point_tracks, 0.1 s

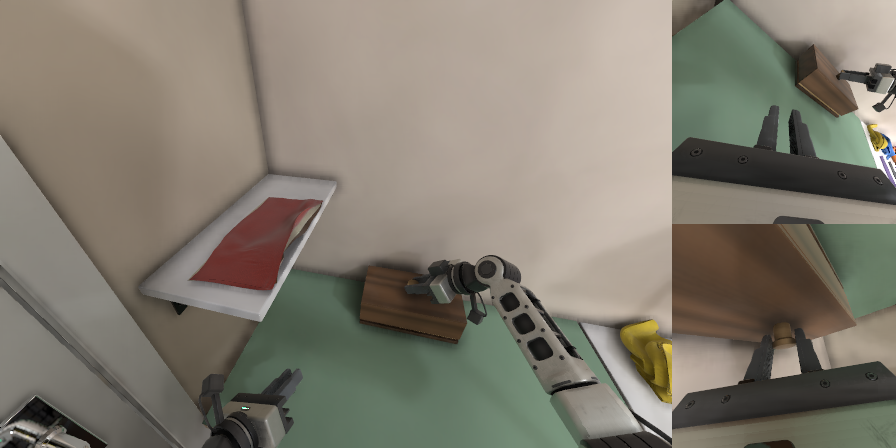R 201 157 661, -52 29 80, -69 41 -59, 29. L -86 295 495, 45 -15 88, 84 -27 -47, 15. Base. Head 0 34. Camera 615, 0 -83 -56
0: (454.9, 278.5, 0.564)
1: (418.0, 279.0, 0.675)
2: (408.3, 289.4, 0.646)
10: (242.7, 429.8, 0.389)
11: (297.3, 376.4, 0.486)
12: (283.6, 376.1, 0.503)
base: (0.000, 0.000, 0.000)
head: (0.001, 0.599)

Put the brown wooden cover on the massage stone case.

0: (454.8, 279.9, 0.565)
1: (415.2, 283.0, 0.668)
2: (411.1, 287.4, 0.656)
10: (242.6, 429.7, 0.389)
11: (297.3, 376.4, 0.486)
12: (283.6, 376.2, 0.503)
head: (0.003, 0.598)
